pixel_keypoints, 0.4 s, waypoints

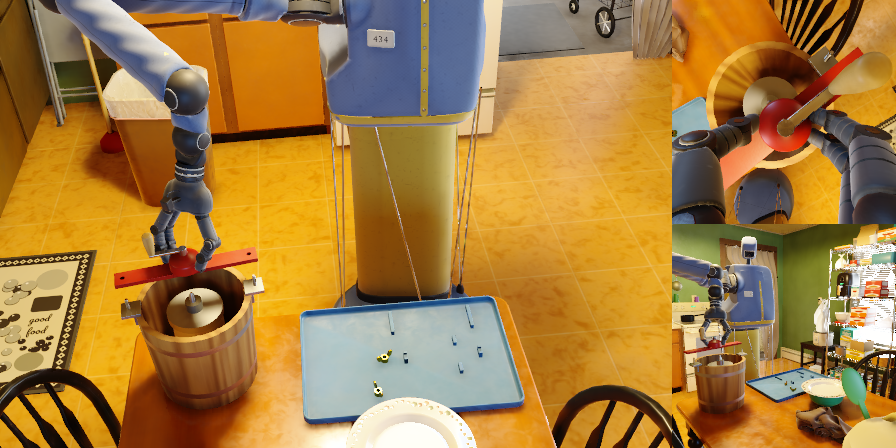R -319 70 1722, -11 93 36, -87 -27 41, 56, tips 0 -40 176, 15 38 178, -15 40 178. Base. Camera 1436, -5 -78 -63

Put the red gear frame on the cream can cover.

R353476493362562494339550491t500528492i500478495m500477495
